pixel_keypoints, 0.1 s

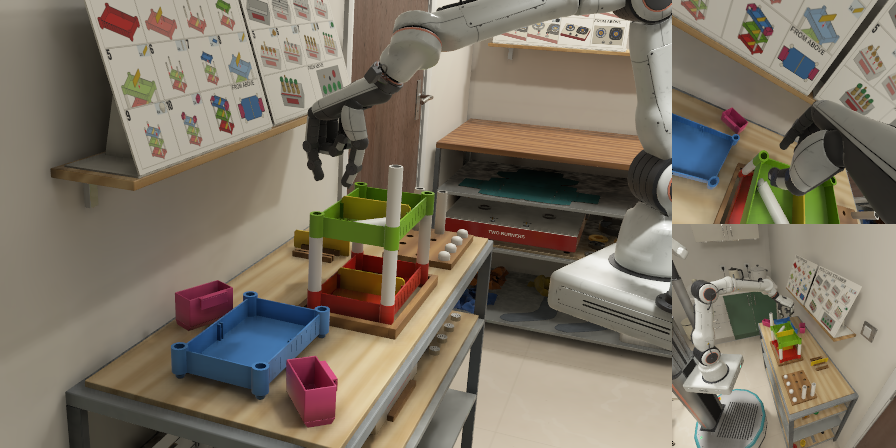R -7 -94 1449, -9 95 29, -84 -23 50, 24, tips 22 33 177, 22 95 178, 9 61 105, -14 57 94, -30 55 85. Base. Camera 667, 3 -95 -31

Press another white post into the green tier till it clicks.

R507332504508430505495425502t500508498i500493498m500500499r500500499l501500498 B500500500
